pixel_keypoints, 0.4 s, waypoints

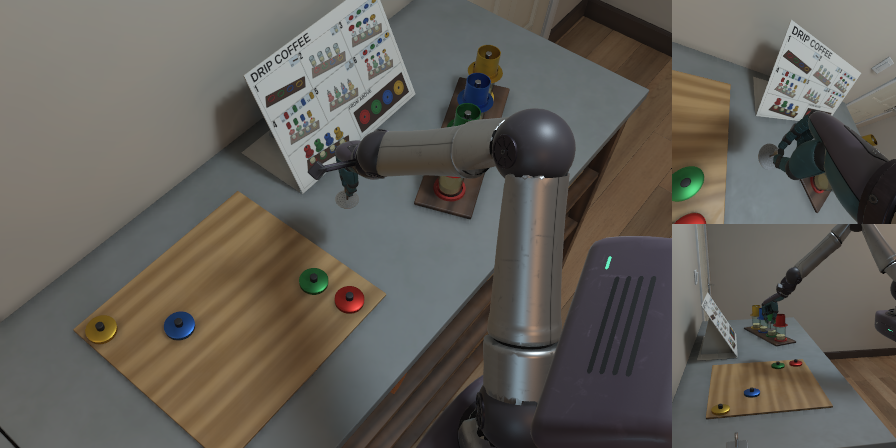R 23 -73 1471, -1 60 80, -30 -76 57, 1, tips 16 36 124, 16 60 125, 7 45 63, -11 43 56, -22 42 51. Base. Camera 2180, 0 -60 -80

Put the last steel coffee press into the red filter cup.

R591311519585382520584373517t501509497i501490497m500500500r500500500l500500500 B500500500
